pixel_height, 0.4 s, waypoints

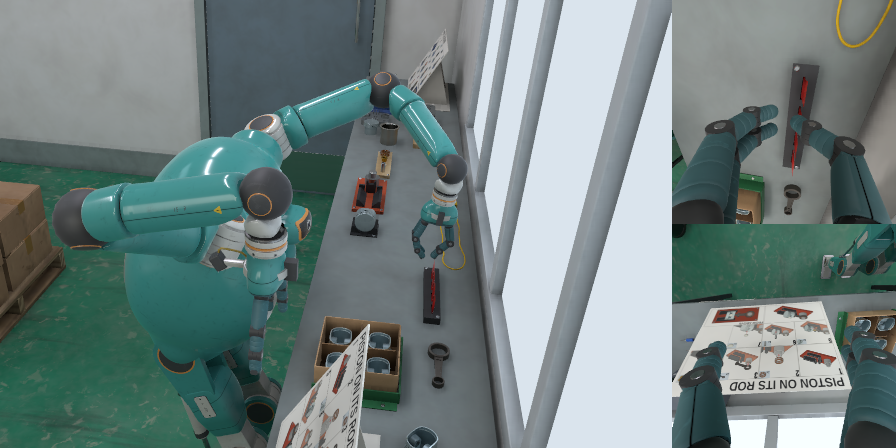R -73 646 811, 0 100 0, 12 0 99, 126, tips 0 -75 146, 12 74 147, -12 74 147. L 280 881 1452, -12 99 1, 99 12 -9, 13, tips 0 16 145, 12 -14 147, -12 -14 147. Base. Camera 982, 2 49 87, 100 -5 0

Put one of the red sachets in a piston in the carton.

R265330337i500500500m500500500 L429251094500503500501t500500500i500501500m500500500 B500500500
